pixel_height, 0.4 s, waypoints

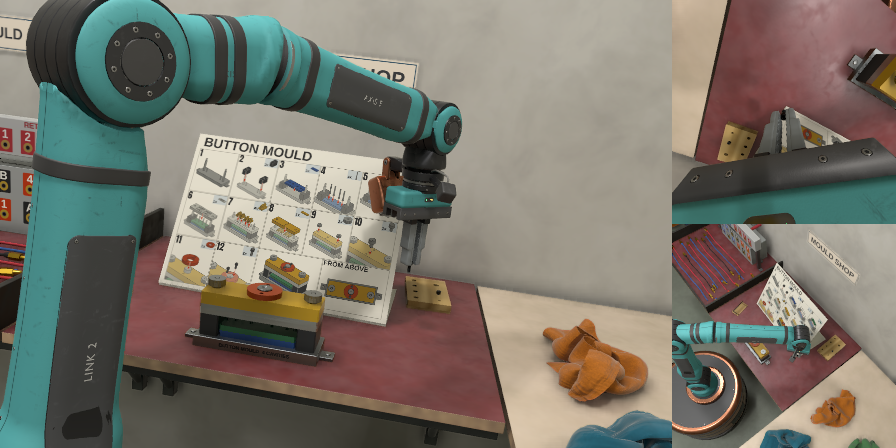R 163 294 994, 1 100 0, -85 1 -53, 8. Base. Camera 444, 3 24 97, 99 -11 0

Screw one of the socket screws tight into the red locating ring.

R344254153499424500492 B500500500
